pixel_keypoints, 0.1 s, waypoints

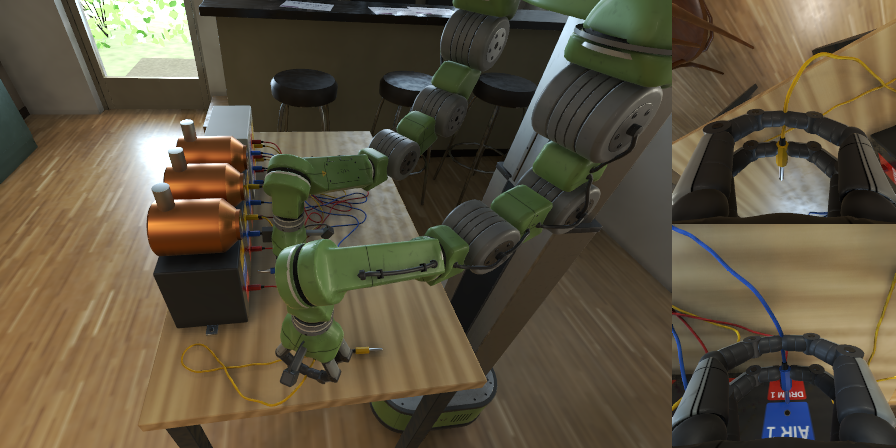R -105 109 769, -9 75 66, 13 66 -74, 0, tips 18 -7 129, 18 4 129, -18 12 129, -18 -10 129. L -41 245 596, -5 73 68, -93 -29 24, 0, tips 18 6 130, 18 -5 130, -18 -13 128, -18 10 128. Base. Camera 672, 6 -75 -66

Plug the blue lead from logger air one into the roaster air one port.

R448514499448565502450579496t500519484i500471473m500471477r500529476 L476656499469704501482712499t500482485i500530474m500529479r500471477 B500500500
